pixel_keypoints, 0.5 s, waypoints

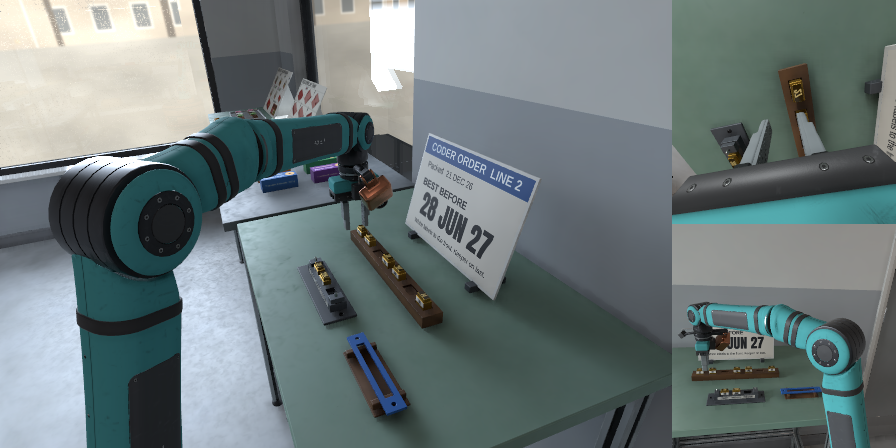R 49 -4 980, 7 89 45, 95 -20 26, 36. Camera 524, -7 -89 -45

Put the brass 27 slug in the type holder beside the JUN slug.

R522425538514494537534488536
